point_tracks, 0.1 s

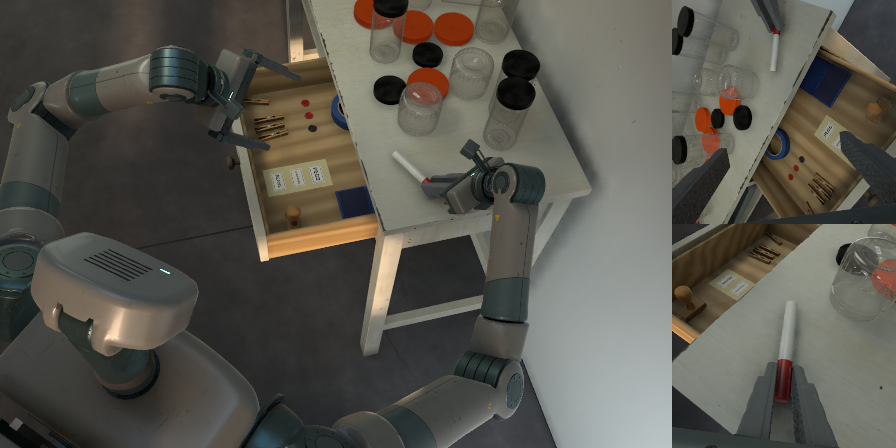R 196 -79 1432, -44 -5 90, 76 -55 34, 17. L -109 -209 1304, 54 9 84, -42 89 18, 128. Camera 2012, 3 -50 -87
0: (467.9, 184.4, 1.324)
1: (425.3, 189.1, 1.426)
2: (438.3, 179.4, 1.438)
10: (232.8, 94.3, 1.204)
11: (259.7, 146.1, 1.317)
12: (292.5, 72.8, 1.290)

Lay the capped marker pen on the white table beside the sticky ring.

0: (467.6, 184.5, 1.324)
1: (421.6, 191.8, 1.422)
2: (441.4, 177.0, 1.441)
10: (232.7, 94.3, 1.203)
11: (259.6, 146.1, 1.317)
12: (292.4, 72.9, 1.290)
